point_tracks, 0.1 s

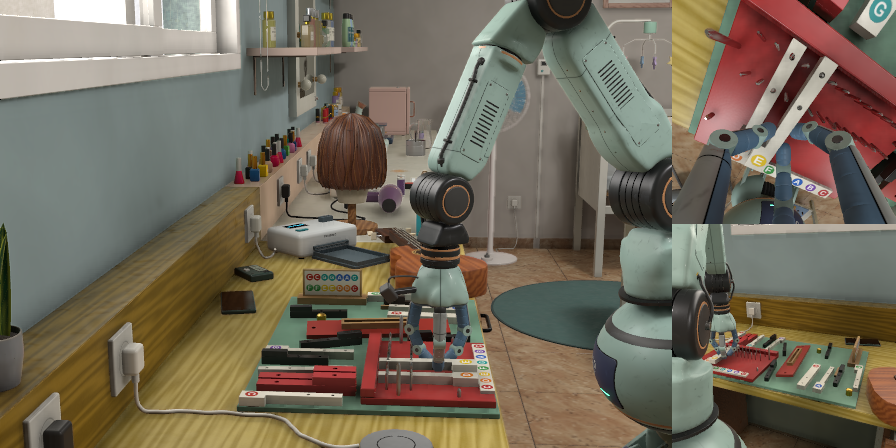R 158 208 1372, 0 98 18, 8 -18 98, 18, tips 0 -19 146, 14 8 146, -14 8 146. Base. Camera 521, -1 -98 -20
0: (438.5, 282.0, 1.350)
1: (437.2, 361.2, 1.354)
2: (436.4, 353.1, 1.391)
3: (0.000, -0.019, 0.146)
4: (0.014, 0.008, 0.146)
5: (-0.014, 0.008, 0.146)
base: (0.000, 0.000, 0.000)

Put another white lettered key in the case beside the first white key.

0: (438.6, 282.6, 1.351)
1: (437.0, 360.2, 1.361)
2: (436.5, 355.3, 1.384)
3: (0.000, -0.012, 0.144)
4: (0.011, 0.003, 0.144)
5: (-0.012, 0.003, 0.144)
